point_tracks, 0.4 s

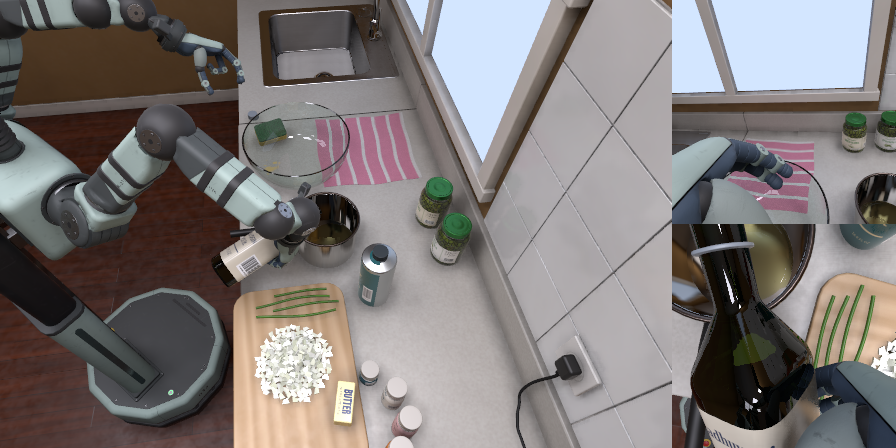R -155 40 949, -77 -5 63, 40 74 55, 61, tips 14 7 105, 18 82 105, 4 81 106, -11 80 102. L -236 -299 900, 36 87 34, -75 49 -45, 60, tips 13 -3 104, 20 -76 106, 5 -76 106, -8 -34 55. Camera 965, 1 -58 -81
0: (304.8, 245.2, 0.873)
1: (256.8, 227.6, 0.927)
2: (274.6, 253.5, 0.971)
3: (0.014, 0.007, 0.105)
4: (0.018, 0.082, 0.105)
5: (0.004, 0.081, 0.106)
6: (-0.011, 0.080, 0.102)
10: (197.3, 24.7, 0.859)
11: (207.2, 89.2, 0.882)
12: (240.0, 76.4, 0.918)
13: (0.013, -0.003, 0.104)
14: (0.020, -0.076, 0.106)
15: (0.005, -0.076, 0.106)
16: (-0.008, -0.034, 0.055)

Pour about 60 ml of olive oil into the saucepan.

0: (307.1, 243.3, 0.874)
1: (258.8, 227.2, 0.924)
2: (270.5, 250.5, 0.959)
3: (0.017, 0.052, 0.090)
4: (0.017, 0.056, 0.105)
5: (0.004, 0.058, 0.102)
6: (-0.011, 0.074, 0.103)
10: (197.2, 24.7, 0.859)
11: (207.1, 89.2, 0.882)
12: (239.8, 76.4, 0.918)
13: (0.012, -0.003, 0.104)
14: (0.020, -0.076, 0.105)
